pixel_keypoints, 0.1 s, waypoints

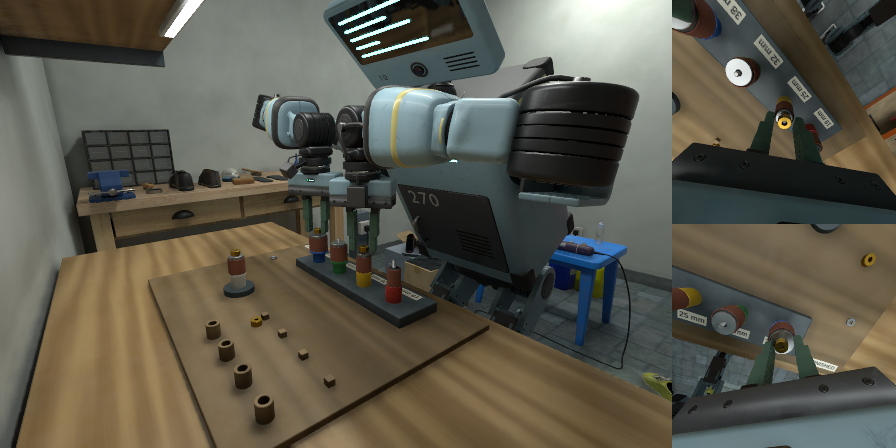R -43 6 760, 1 97 25, -93 -8 36, 27. L 50 37 630, 3 97 25, 94 6 -33, 27. Base. Camera 308, -3 -97 -25

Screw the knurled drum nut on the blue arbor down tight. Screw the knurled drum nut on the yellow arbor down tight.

R480422502491503509471502492 L526432499538528509514528489 B500500500
